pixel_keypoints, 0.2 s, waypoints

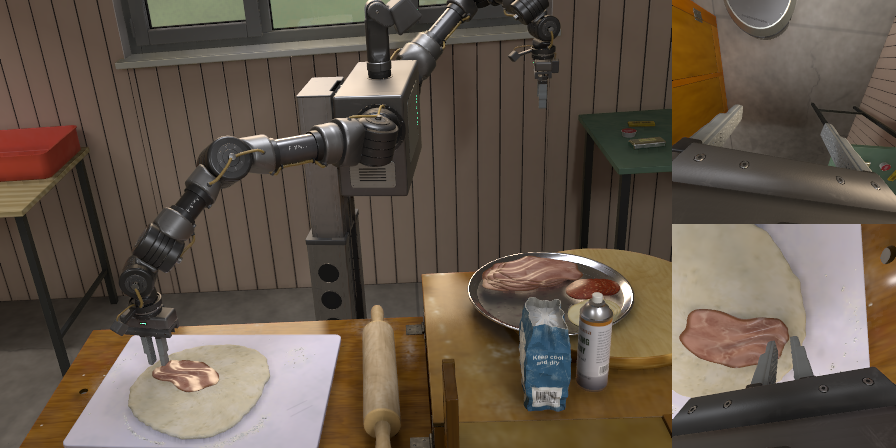R -388 293 1640, 9 90 43, -96 -3 27, 19. L 607 -372 2219, 9 90 43, 20 -44 88, 110. Base. Camera 978, -9 -90 -43

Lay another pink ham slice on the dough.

R315622494334693495315690496 L704251500 B500500500
